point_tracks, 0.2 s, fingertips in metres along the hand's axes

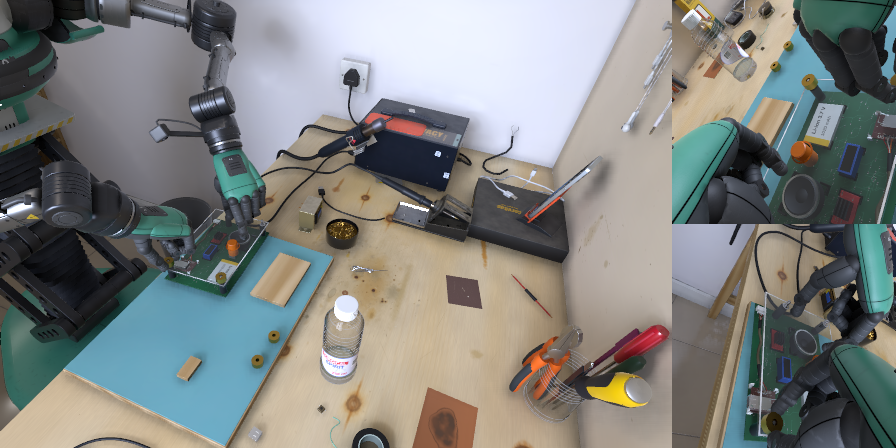R -284 59 669, -7 77 64, 63 -46 63, 4, tips 11 33 124, 18 59 126, 6 45 75, -10 41 66, -22 40 59. L -191 0 755, -7 77 63, -54 -56 62, 32, tips 15 -14 124, 15 -79 126, 6 -43 74, -10 -40 66, -22 -39 60. Base. Camera 558, 7 -77 -64
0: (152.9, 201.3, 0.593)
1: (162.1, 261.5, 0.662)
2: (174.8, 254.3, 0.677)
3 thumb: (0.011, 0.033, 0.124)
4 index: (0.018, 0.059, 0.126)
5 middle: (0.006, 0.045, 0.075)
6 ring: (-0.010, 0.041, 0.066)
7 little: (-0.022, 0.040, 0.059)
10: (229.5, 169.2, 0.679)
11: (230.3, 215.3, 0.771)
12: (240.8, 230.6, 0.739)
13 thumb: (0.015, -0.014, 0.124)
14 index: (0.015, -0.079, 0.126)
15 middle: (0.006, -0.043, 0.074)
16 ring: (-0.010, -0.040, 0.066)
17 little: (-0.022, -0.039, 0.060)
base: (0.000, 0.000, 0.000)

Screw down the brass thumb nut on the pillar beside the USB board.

0: (153.4, 201.7, 0.593)
1: (163.6, 261.2, 0.664)
2: (174.1, 255.2, 0.676)
3 thumb: (0.017, 0.034, 0.124)
4 index: (0.016, 0.056, 0.125)
5 middle: (0.006, 0.045, 0.074)
6 ring: (-0.010, 0.041, 0.067)
7 little: (-0.021, 0.040, 0.059)
10: (230.0, 172.6, 0.685)
11: (230.8, 217.8, 0.777)
12: (241.0, 232.8, 0.745)
13 thumb: (0.015, -0.014, 0.125)
17 little: (-0.021, -0.039, 0.060)
